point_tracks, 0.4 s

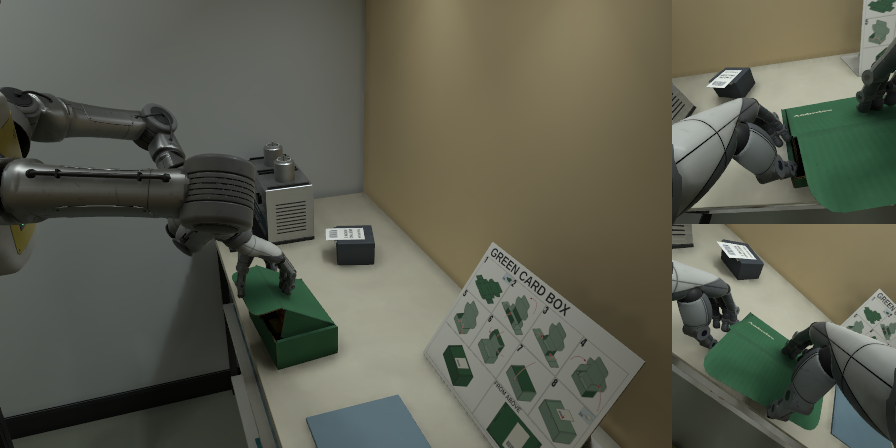R -167 144 1266, -10 91 39, 91 -8 41, 83, tips 11 3 134, 25 102 135, 7 102 135, -12 103 132. L -188 145 1408, 18 98 4, -82 17 -54, 31, tips 15 -27 134, 25 -75 135, 7 -75 135, -12 -76 132. Base. Camera 1651, -1 -90 -43
0: (263.3, 238.7, 1.219)
1: (238.5, 289.7, 1.245)
2: (282.5, 284.0, 1.287)
3: (0.011, 0.003, 0.134)
4: (0.025, 0.102, 0.135)
5: (0.007, 0.102, 0.135)
6: (-0.012, 0.103, 0.132)
10: (251.1, 233.9, 1.403)
11: (250.5, 283.3, 1.394)
12: (268.9, 278.7, 1.421)
13: (0.015, -0.027, 0.134)
14: (0.025, -0.075, 0.135)
15: (0.007, -0.075, 0.135)
16: (-0.012, -0.076, 0.132)
base: (0.000, 0.000, 0.000)

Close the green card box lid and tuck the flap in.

0: (249.9, 245.9, 1.213)
1: (236.7, 298.8, 1.253)
2: (281.2, 284.1, 1.286)
3: (0.011, 0.000, 0.134)
5: (0.007, 0.102, 0.136)
10: (250.8, 232.6, 1.400)
11: (250.6, 282.1, 1.392)
12: (268.9, 277.3, 1.420)
13: (0.014, -0.027, 0.134)
14: (0.025, -0.074, 0.135)
